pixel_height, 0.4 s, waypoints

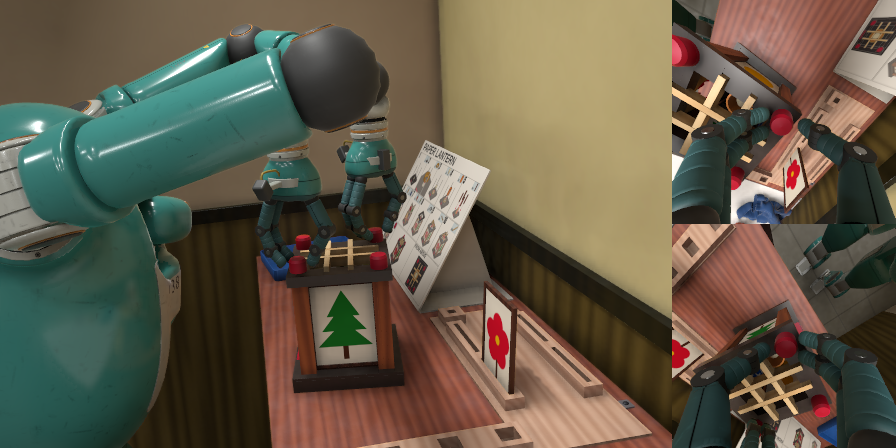R -81 293 879, -1 100 0, -91 -1 42, 30, tips 0 -24 145, 12 24 146, -12 23 146. L 40 295 999, 0 100 0, 84 0 55, 30, tips 0 24 145, 12 -24 146, -12 -24 147. Base. Camera 506, -2 27 96, 100 9 0

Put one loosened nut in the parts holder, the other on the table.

R296255213499612501501t500500500i500501500m500500500 L375225213500611500501t500500500i500500500m500500500 B500500500
